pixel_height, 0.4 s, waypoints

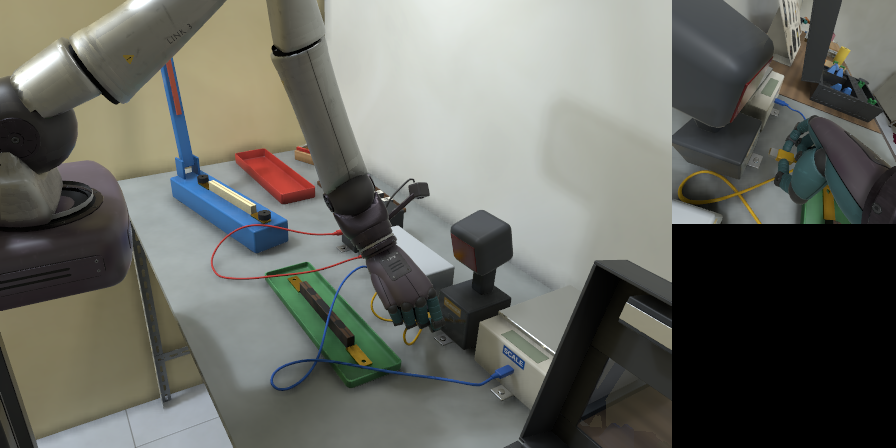R 139 535 704, 30 95 11, 40 -2 -92, 2, tips 16 35 107, 18 61 108, 6 45 62, -11 43 56, -22 42 51. Base. Camera 583, 0 46 89, 100 0 0

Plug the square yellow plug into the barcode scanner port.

R429328033500500500498t505525483i505477483m500500500r500500500l500500500 B500500500
